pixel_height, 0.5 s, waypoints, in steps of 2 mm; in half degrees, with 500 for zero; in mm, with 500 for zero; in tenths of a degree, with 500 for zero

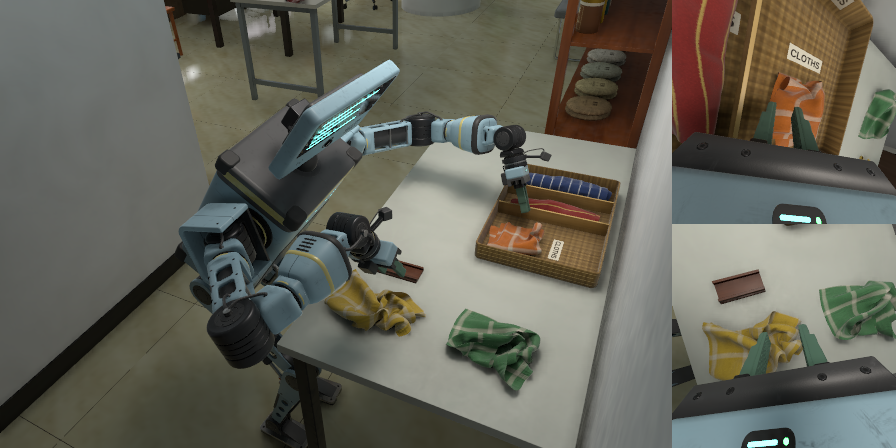R 73 867 966, 46 83 31, 80 -23 -56, 41. L 485 951 1297, 18 82 -54, -42 -44 -79, 23. Base. Camera 1825, -4 60 80, 100 7 0

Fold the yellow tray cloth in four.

R391269479 L518189462500500500503 B500501500
